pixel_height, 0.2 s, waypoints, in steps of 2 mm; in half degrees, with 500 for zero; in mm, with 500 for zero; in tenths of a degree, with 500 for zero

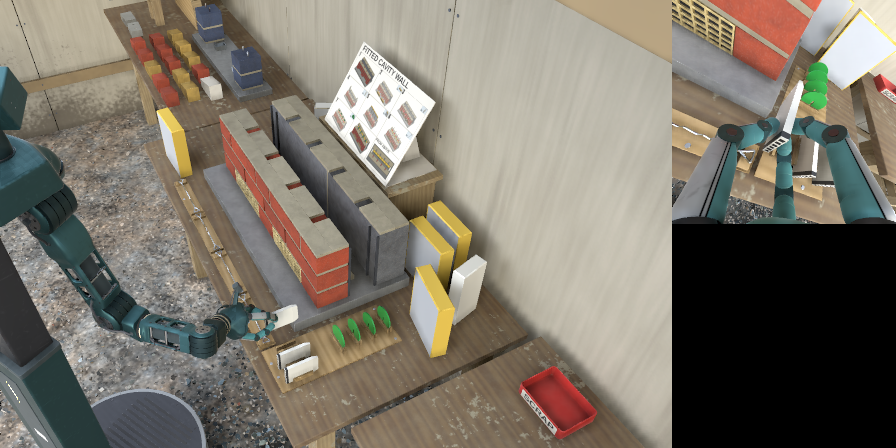R -176 1369 1068, 77 50 41, 47 -1 -88, 11, tips 0 -15 153, 11 7 152, -12 7 152. Base. Camera 2245, 0 68 73, 100 0 0

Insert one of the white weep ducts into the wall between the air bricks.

R270320438500500500489t500508497i496498498m504497498 B500500500
